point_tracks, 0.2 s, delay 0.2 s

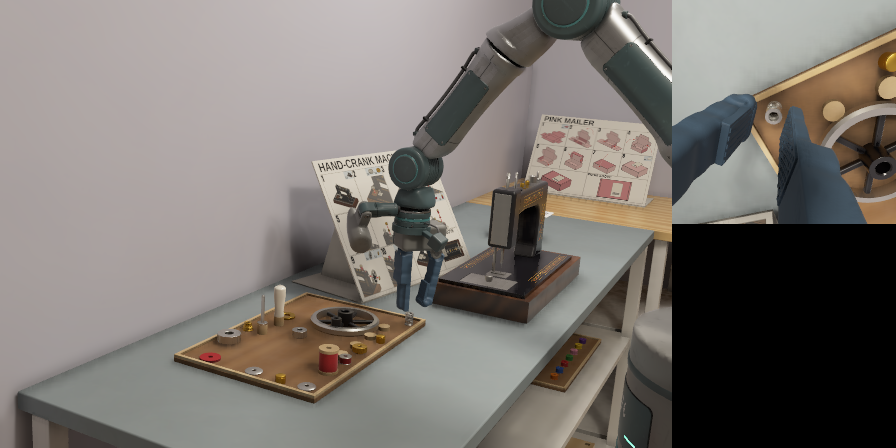R 127 142 1479, -5 97 22, -95 2 -32, 24. Base. Camera 521, 5 -97 -23
0: (409.9, 237.3, 1.452)
1: (416.2, 301.0, 1.486)
2: (394.0, 302.3, 1.472)
base: (0.000, 0.000, 0.000)

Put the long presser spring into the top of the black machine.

0: (407.7, 248.4, 1.458)
1: (414.1, 311.5, 1.492)
2: (391.9, 312.9, 1.478)
